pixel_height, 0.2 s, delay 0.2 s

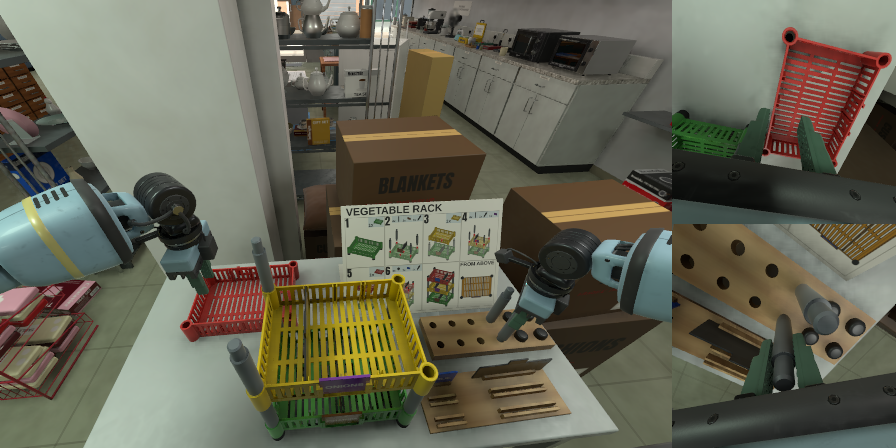R 400 542 321, 0 100 0, 64 0 77, 21. L -276 454 356, -1 100 0, -9 0 100, 32. Base. Head -7 40. Camera 658, 0 64 77, 100 0 0

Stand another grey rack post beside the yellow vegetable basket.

R522307184500509500479 L204280204
